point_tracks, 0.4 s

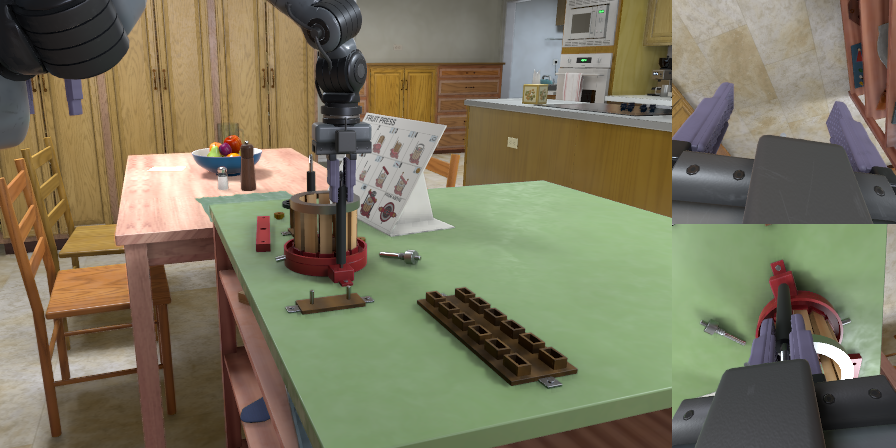R 9 -52 1016, 0 97 26, -98 5 -19, 16. L -545 -221 1113, 0 96 27, 98 5 -19, 94. Base. Camera 380, 0 -96 -27
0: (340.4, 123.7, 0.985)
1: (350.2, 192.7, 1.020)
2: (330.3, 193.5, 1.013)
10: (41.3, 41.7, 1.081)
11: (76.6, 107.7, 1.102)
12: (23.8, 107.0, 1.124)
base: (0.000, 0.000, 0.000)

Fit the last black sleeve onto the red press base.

0: (340.3, 129.1, 0.988)
1: (354.1, 197.6, 1.023)
2: (326.3, 198.8, 1.014)
10: (41.4, 41.6, 1.081)
11: (76.6, 107.6, 1.102)
12: (23.9, 106.9, 1.124)
